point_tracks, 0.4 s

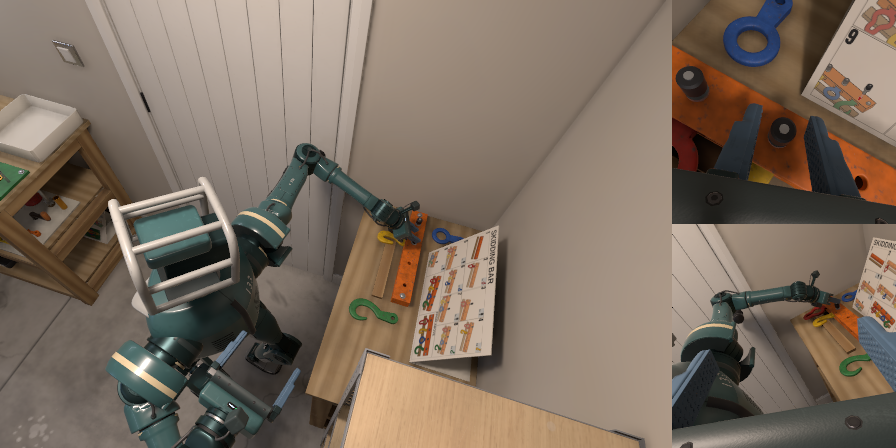R -126 245 692, 45 -58 68, 83 55 -8, 110. L 288 39 1357, 66 40 64, 3 83 -55, 35. Base. Camera 2063, 7 -56 -83
0: (224.3, 416.8, 0.611)
1: (237.9, 335.9, 0.697)
2: (295.7, 376.6, 0.687)
10: (396.3, 220.5, 1.280)
11: (415.9, 240.4, 1.342)
12: (413.7, 227.5, 1.372)
base: (0.000, 0.000, 0.000)

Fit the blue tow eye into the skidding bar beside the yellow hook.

0: (224.8, 416.9, 0.611)
1: (238.3, 336.0, 0.697)
2: (296.0, 376.7, 0.687)
10: (419.5, 209.6, 1.278)
11: (430.5, 234.7, 1.345)
12: (430.8, 222.2, 1.375)
